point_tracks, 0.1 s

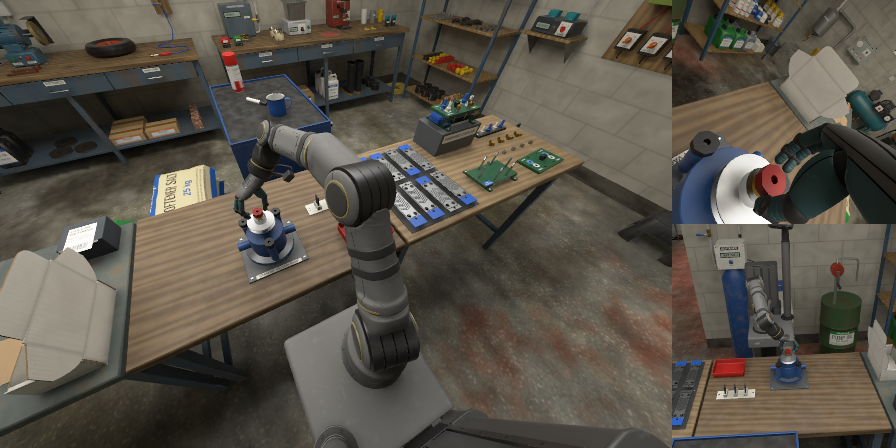R -229 -37 640, 1 63 78, -83 43 -34, 38, tips 14 14 105, 19 65 105, 6 64 105. Base. Camera 659, 0 -63 -78
0: (240.9, 176.9, 0.546)
1: (264.4, 205.9, 0.650)
2: (245.1, 214.2, 0.630)
3: (0.014, 0.014, 0.105)
4: (0.019, 0.065, 0.105)
5: (0.006, 0.064, 0.105)
base: (0.000, 0.000, 0.000)

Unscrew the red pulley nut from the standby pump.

0: (241.7, 176.8, 0.547)
1: (265.7, 210.1, 0.640)
2: (245.5, 209.7, 0.641)
4: (0.020, 0.065, 0.105)
